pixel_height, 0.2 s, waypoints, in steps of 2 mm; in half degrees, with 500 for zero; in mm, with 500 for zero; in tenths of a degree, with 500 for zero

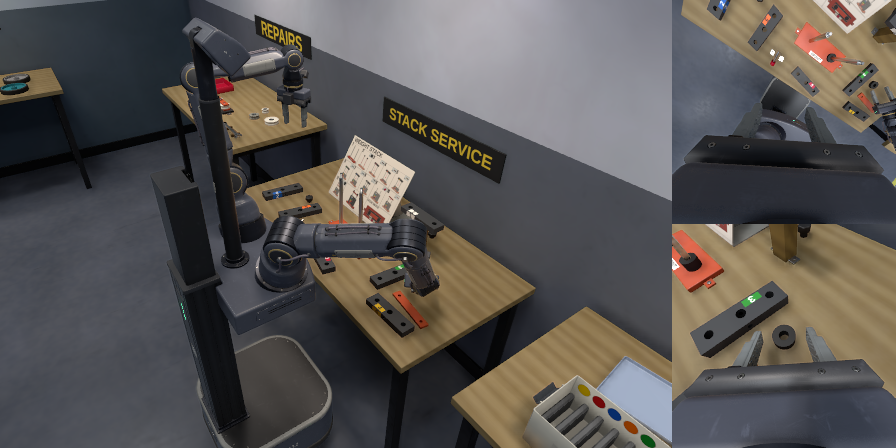R 291 1118 1229, 8 64 76, 99 0 -11, 62. L -145 655 1545, 0 100 0, 88 0 -48, 62. Base. Camera 1897, 0 58 81, 100 0 0

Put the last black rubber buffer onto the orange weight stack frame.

R417280383500501500500 L294121621 B500500500
